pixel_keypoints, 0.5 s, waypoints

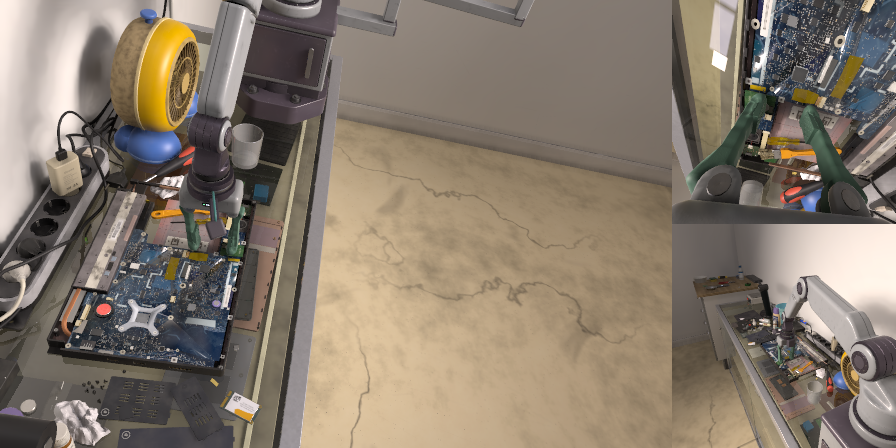R -199 27 875, -14 69 71, -99 -12 -8, 44. Camera 708, 20 -68 -70

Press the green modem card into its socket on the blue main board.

R378435498391522495362511499
